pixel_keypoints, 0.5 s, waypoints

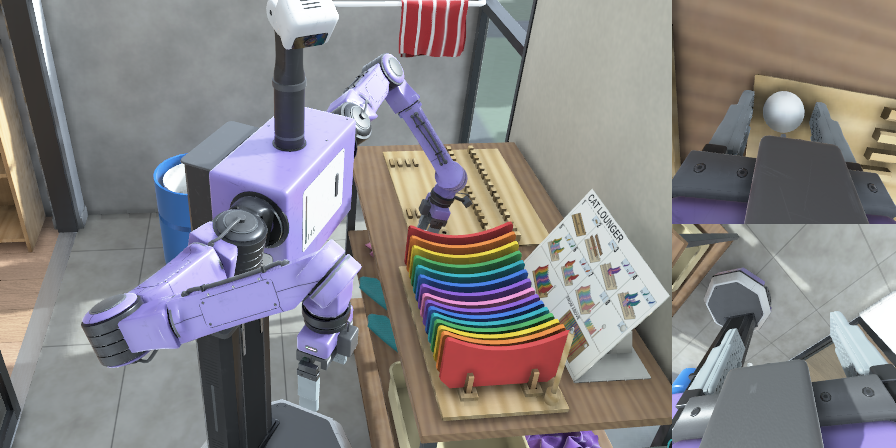R -19 237 1079, -3 81 59, -41 52 -75, 94. L 257 35 2039, -29 79 54, -12 -59 80, 62. Base. Camera 1244, 4 -81 -59

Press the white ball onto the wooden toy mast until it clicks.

R489643500 L602468500584509495589526506 B500500500
